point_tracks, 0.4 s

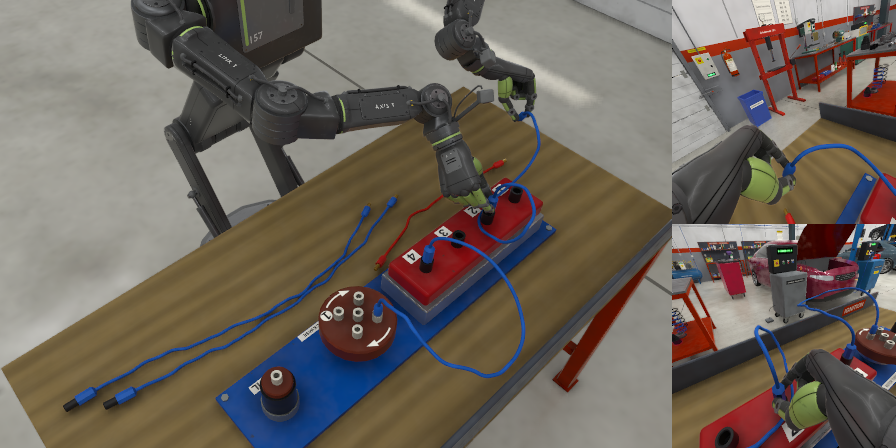R 299 -44 1166, 62 56 55, -12 76 -64, 3, tips 16 36 123, 16 63 125, 6 45 63, -10 43 56, -22 42 51. L 397 -237 1283, 29 83 47, -94 35 -5, 3, tips 15 -35 124, 16 -60 125, 7 -45 63, -10 -42 56, -22 -42 51. Base. Camera 1004, 0 -66 -76
0: (456.9, 162.4, 1.100)
1: (487.7, 196.1, 1.174)
2: (488.2, 204.9, 1.159)
3: (0.016, 0.036, 0.123)
4: (0.016, 0.063, 0.125)
5: (0.006, 0.045, 0.063)
6: (-0.010, 0.043, 0.056)
7: (-0.022, 0.042, 0.051)
10: (511.4, 58.6, 1.226)
11: (514.9, 114.2, 1.282)
12: (524.6, 110.6, 1.283)
13: (0.015, -0.035, 0.124)
14: (0.016, -0.060, 0.125)
15: (0.007, -0.045, 0.063)
16: (-0.010, -0.042, 0.056)
17: (-0.022, -0.042, 0.051)
base: (0.000, 0.000, 0.000)

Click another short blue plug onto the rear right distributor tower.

0: (456.8, 165.8, 1.107)
1: (486.9, 199.7, 1.180)
2: (487.3, 207.2, 1.167)
3: (0.019, 0.074, 0.101)
4: (0.025, 0.018, 0.097)
6: (-0.010, 0.043, 0.055)
7: (-0.021, 0.041, 0.051)
10: (511.7, 59.0, 1.226)
11: (515.8, 114.4, 1.282)
12: (524.3, 111.2, 1.283)
13: (0.018, -0.049, 0.119)
14: (0.017, -0.046, 0.121)
16: (-0.010, -0.043, 0.056)
